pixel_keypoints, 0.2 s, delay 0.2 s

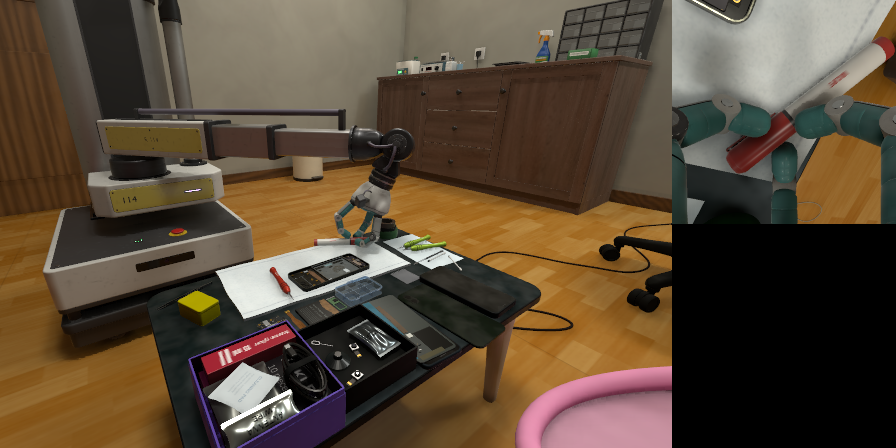R 40 41 786, -40 87 30, -52 -48 71, 19, tips 0 -18 132, 15 8 131, -15 9 132. Camera 599, 0 -94 -35

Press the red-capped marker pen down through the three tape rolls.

R537448492518518500513510486t500503499i499500500m504497498
